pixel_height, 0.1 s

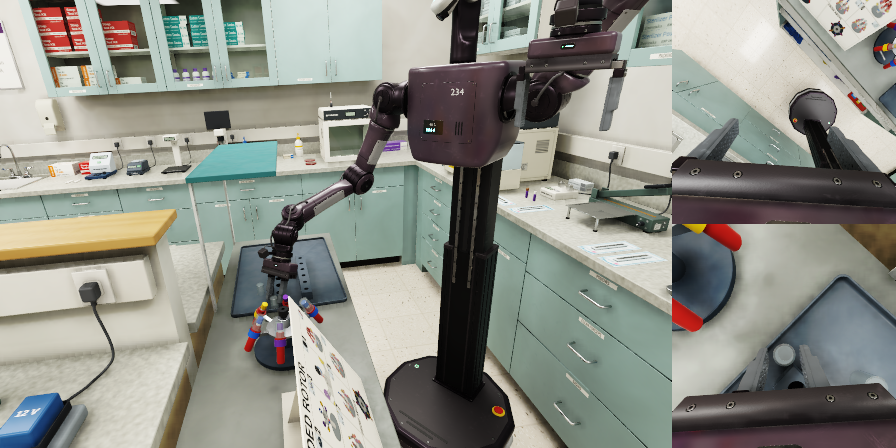R -231 644 1021, -21 91 -37, -86 0 51, 37. L 353 75 600, 0 100 0, -72 0 70, 110. Base. Camera 684, -2 36 93, 100 5 0

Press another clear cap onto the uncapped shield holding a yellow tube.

R274298036500500500500 L559120608500500500500 B500500500
